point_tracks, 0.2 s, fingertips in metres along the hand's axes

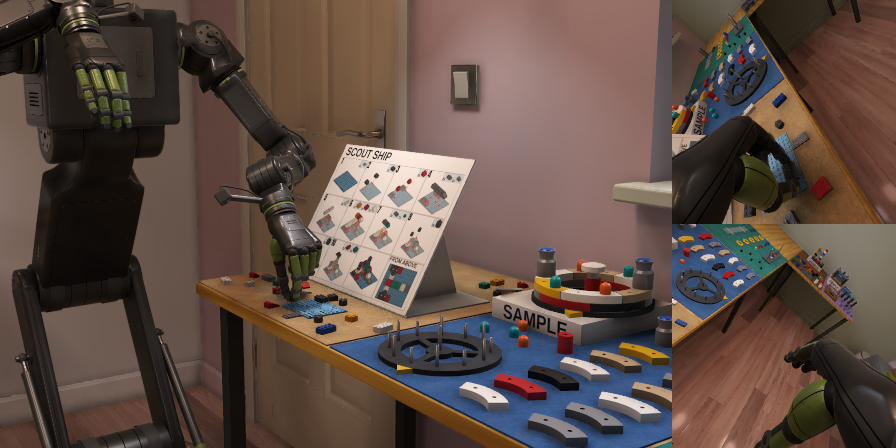R -353 -162 1334, 1 98 18, 57 14 -81, 96, tips 15 -12 123, 21 106 124, 4 106 125, -13 107 122, -28 104 102. L -81 120 1536, 2 98 17, -54 -14 83, 10, tips 15 -29 124, 15 -63 126, 7 -45 63, -10 -43 56, -22 -41 51. Base. Camera 416, -1 -98 -17
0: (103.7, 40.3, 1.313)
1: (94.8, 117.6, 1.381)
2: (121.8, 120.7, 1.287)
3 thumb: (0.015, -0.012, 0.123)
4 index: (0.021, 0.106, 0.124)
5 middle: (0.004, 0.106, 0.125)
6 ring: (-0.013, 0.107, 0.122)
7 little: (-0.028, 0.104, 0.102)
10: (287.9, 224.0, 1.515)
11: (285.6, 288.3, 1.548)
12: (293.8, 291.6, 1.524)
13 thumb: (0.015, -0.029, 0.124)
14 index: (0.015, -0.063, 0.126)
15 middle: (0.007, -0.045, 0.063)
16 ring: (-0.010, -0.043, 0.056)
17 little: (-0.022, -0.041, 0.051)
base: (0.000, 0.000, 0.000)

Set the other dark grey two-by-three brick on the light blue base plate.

0: (103.9, 40.3, 1.313)
1: (94.9, 117.6, 1.381)
2: (121.9, 120.8, 1.287)
10: (288.1, 224.5, 1.516)
11: (287.2, 289.3, 1.545)
12: (292.7, 291.6, 1.528)
13 thumb: (0.016, -0.043, 0.121)
14 index: (0.017, -0.048, 0.121)
16 ring: (-0.010, -0.042, 0.056)
17 little: (-0.021, -0.041, 0.051)
